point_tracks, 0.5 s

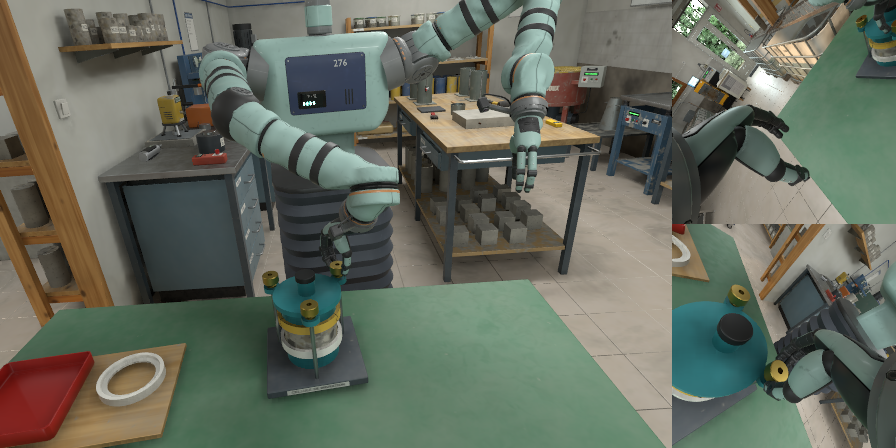R 4 78 775, 6 91 41, -57 -31 76, 29, tips 14 18 104, 19 60 105, 5 60 105. L 344 -83 772, 6 90 42, 18 -42 89, 55, tips 13 -5 105, 20 -73 106, 5 -73 105. Base. Camera 574, -7 -91 -42
0: (333.0, 205.5, 0.726)
1: (344.7, 269.7, 0.756)
2: (329.7, 259.7, 0.794)
3: (0.014, 0.018, 0.104)
4: (0.019, 0.060, 0.105)
5: (0.005, 0.060, 0.105)
10: (526.9, 113.9, 0.721)
11: (514.3, 172.6, 0.805)
12: (522.9, 185.9, 0.738)
13: (0.013, -0.005, 0.105)
14: (0.020, -0.073, 0.106)
15: (0.005, -0.073, 0.105)
base: (0.000, 0.000, 0.000)

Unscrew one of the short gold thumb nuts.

0: (331.9, 205.7, 0.726)
1: (328.7, 270.7, 0.757)
2: (342.7, 258.7, 0.794)
3: (0.014, 0.018, 0.105)
10: (526.3, 113.6, 0.722)
11: (513.8, 172.2, 0.806)
12: (522.4, 185.6, 0.738)
14: (0.020, -0.074, 0.106)
